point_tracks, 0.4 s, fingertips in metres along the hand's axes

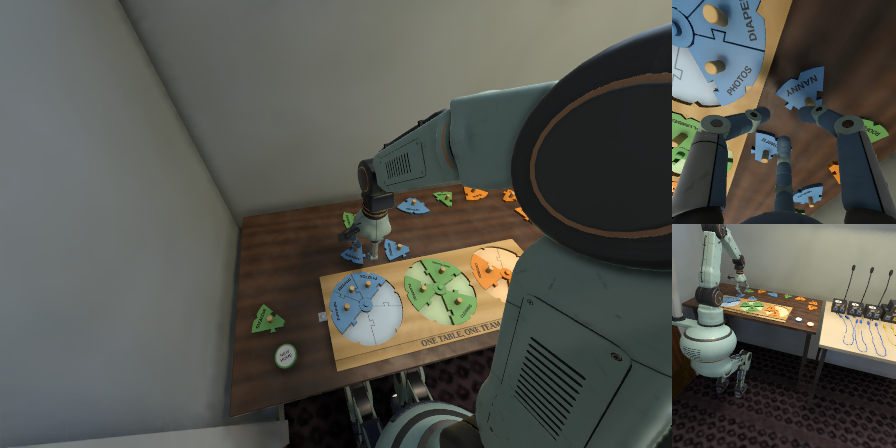R 90 66 635, 1 65 76, -9 -76 64, 38, tips 0 -27 146, 23 13 147, -23 13 147. Base. Head -13 50. Camera 1367, 0 -65 -76
0: (371.8, 218.4, 0.543)
1: (368.7, 255.1, 0.616)
2: (365.1, 238.2, 0.653)
3 thumb: (0.000, -0.027, 0.146)
4 index: (0.023, 0.013, 0.147)
5 middle: (-0.023, 0.013, 0.147)
base: (0.000, 0.000, 0.000)
head: (-0.222, 0.865)

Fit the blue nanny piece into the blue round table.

0: (359.8, 212.0, 0.560)
1: (358.7, 248.4, 0.633)
2: (353.7, 232.5, 0.670)
3 thumb: (0.000, -0.027, 0.147)
5 middle: (-0.024, 0.013, 0.146)
